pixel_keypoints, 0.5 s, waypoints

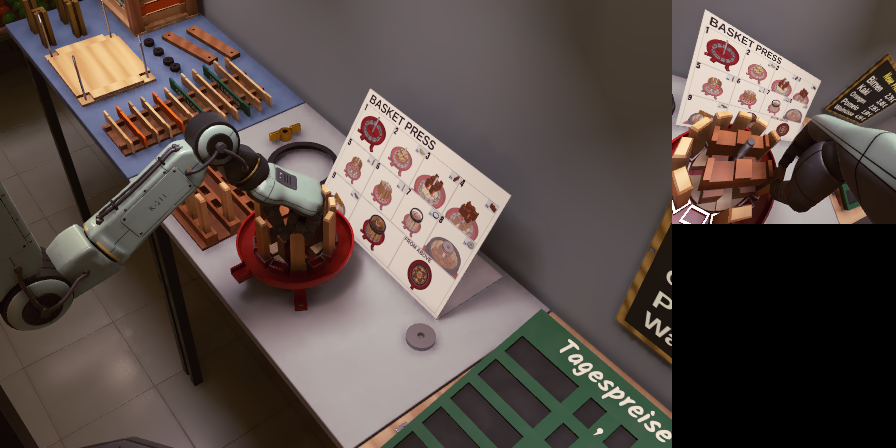R -68 14 1280, -1 70 71, 100 -4 5, 10, tips 20 35 148, 21 75 150, 8 54 75, -13 52 67. Base. Camera 1103, 0 -70 -72

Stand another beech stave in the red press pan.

R458422490449499491470498491t500498500i500503500m500500501r500499501 B500500500
